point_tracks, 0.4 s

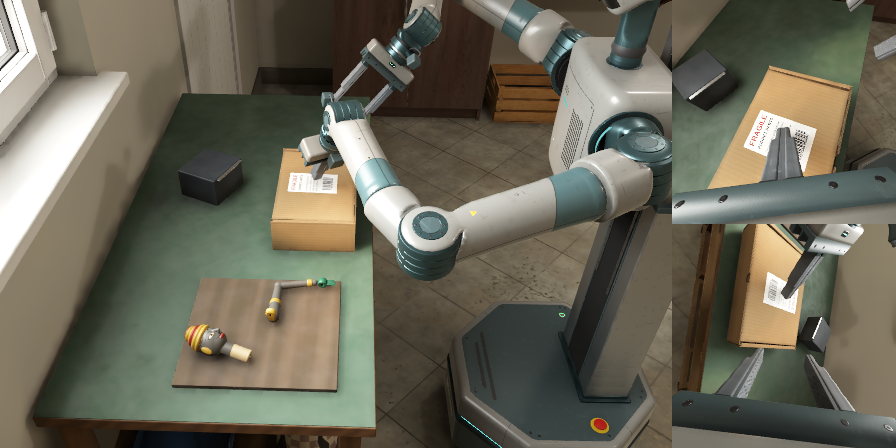R 28 -281 1570, -67 68 31, -74 -54 -40, 70. L -45 -119 1510, -24 34 91, 90 -27 34, 0. Base. Camera 967, 0 -78 -63
0: (380.4, 71.0, 1.532)
1: (359.8, 119.1, 1.588)
2: (332.9, 96.5, 1.551)
10: (327.6, 149.3, 1.401)
11: (319.7, 171.1, 1.513)
12: (312.0, 173.2, 1.506)
base: (0.000, 0.000, 0.000)

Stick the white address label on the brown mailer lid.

0: (380.8, 70.9, 1.532)
1: (360.1, 119.0, 1.587)
2: (333.2, 96.4, 1.551)
10: (342.3, 155.2, 1.408)
11: (333.4, 176.4, 1.521)
12: (325.7, 178.5, 1.514)
